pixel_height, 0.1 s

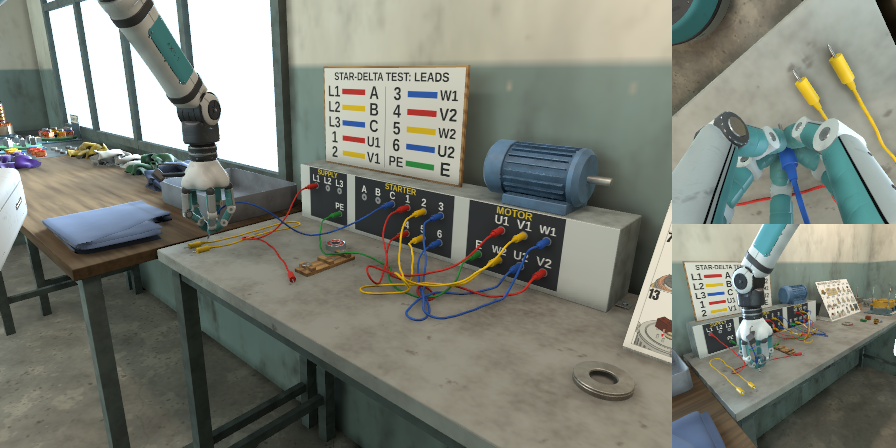R -281 335 1031, 0 100 0, 75 0 66, 8, tips 0 -9 141, 10 -3 145, 10 10 143, -10 9 143, -10 -3 145. Camera 403, 0 31 95, 100 1 0

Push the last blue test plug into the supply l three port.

R209225070500499500497t500513490i469510473m482479480r519480480l530510474
